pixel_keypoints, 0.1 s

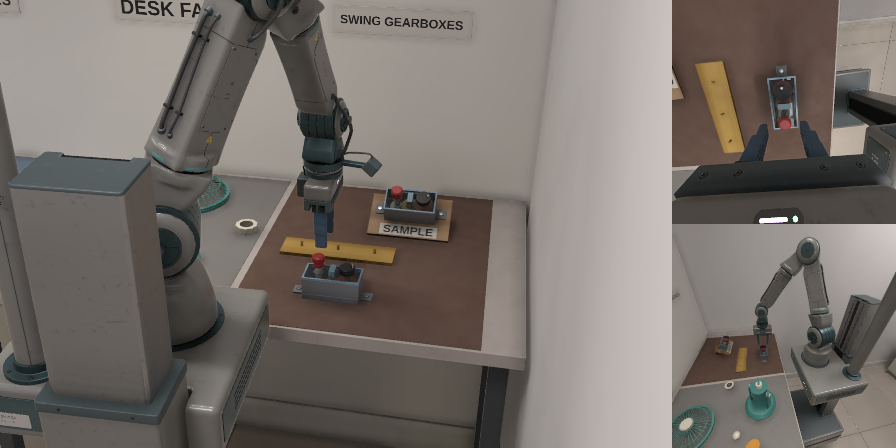R -20 17 1486, 0 87 49, -20 48 -85, 45. Base. Camera 856, 0 -88 -48

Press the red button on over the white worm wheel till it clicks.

R493405492497485492490510491 B500500500
